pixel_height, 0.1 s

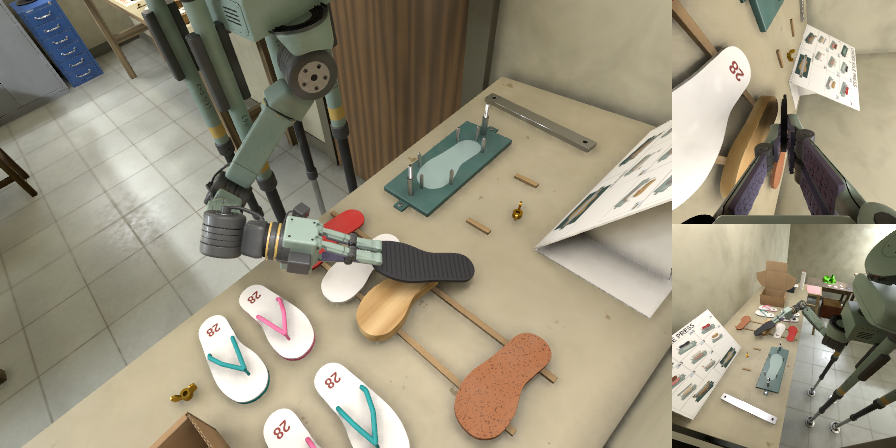R -34 545 387, 94 33 -5, 33 -94 -2, 7. Base. Camera 632, -13 76 64, 99 17 0

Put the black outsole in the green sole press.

R369249103500500499493 B500500500
